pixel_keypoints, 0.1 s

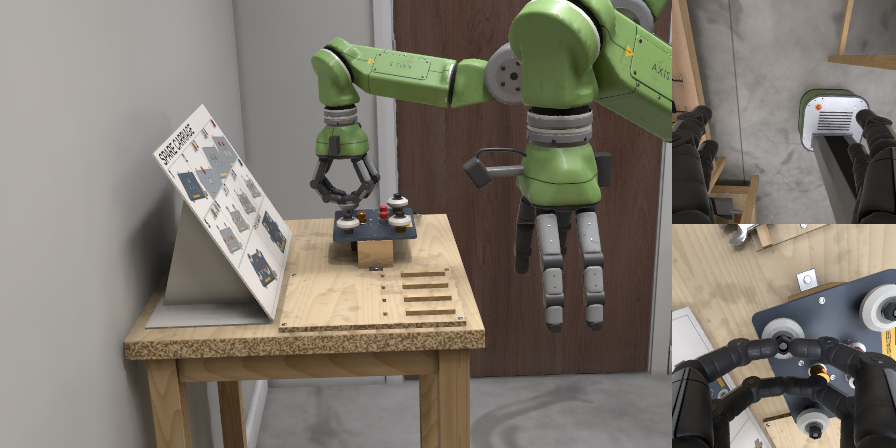R 18 -37 1571, 6 95 30, 95 4 -31, 7, tips 19 -11 130, 18 12 130, -18 6 128, -18 -6 128. L 219 63 857, 5 95 30, 1 -30 95, 126, tips 18 74 147, 18 -74 147, -18 -74 147, -18 74 147. Base. Camera 1336, -5 -95 -30

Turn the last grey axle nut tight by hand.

R502372504502466505509469502t500508495i500486492m500491494r500509494 L719419500700555500735635500 B500500500
